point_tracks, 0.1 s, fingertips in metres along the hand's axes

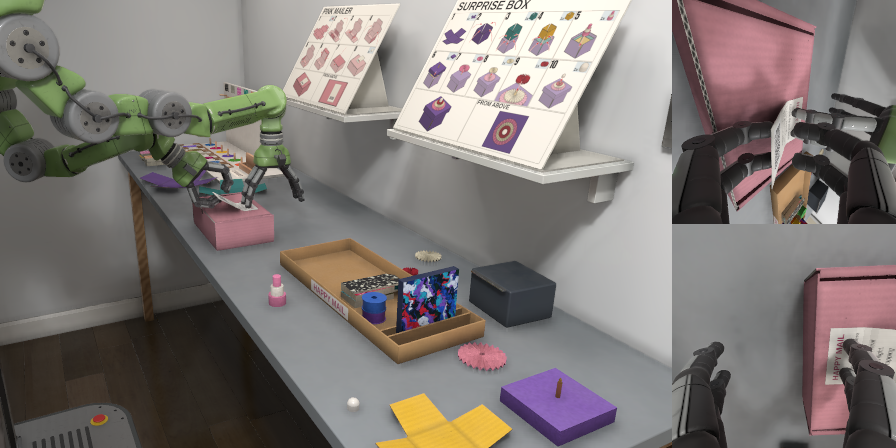R -170 -68 1559, -1 95 32, -90 13 -42, 126, tips 19 -75 146, 18 74 147, -18 75 146, -18 -74 147. L -291 -73 1506, 68 59 44, 63 -77 5, 17, tips 19 16 131, 18 -17 130, -18 -17 131, -18 17 130. Base. Camera 533, 1 -94 -33
0: (270.9, 153.7, 1.520)
1: (297.1, 194.7, 1.590)
2: (245.7, 200.7, 1.529)
3 thumb: (0.019, -0.075, 0.146)
4 index: (0.018, 0.074, 0.147)
5 middle: (-0.018, 0.075, 0.146)
6 ring: (-0.018, -0.074, 0.147)
10: (186.3, 166.0, 1.453)
11: (227.6, 189.5, 1.507)
12: (218.3, 200.6, 1.505)
13 thumb: (0.019, 0.016, 0.131)
14 index: (0.018, -0.017, 0.130)
15 middle: (-0.018, -0.017, 0.131)
16 ring: (-0.018, 0.017, 0.130)
base: (0.000, 0.000, 0.000)

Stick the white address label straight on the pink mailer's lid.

0: (270.9, 156.8, 1.522)
1: (297.1, 197.6, 1.591)
2: (245.8, 203.9, 1.531)
3 thumb: (0.019, -0.074, 0.147)
5 middle: (-0.018, 0.074, 0.146)
13 thumb: (0.019, 0.016, 0.130)
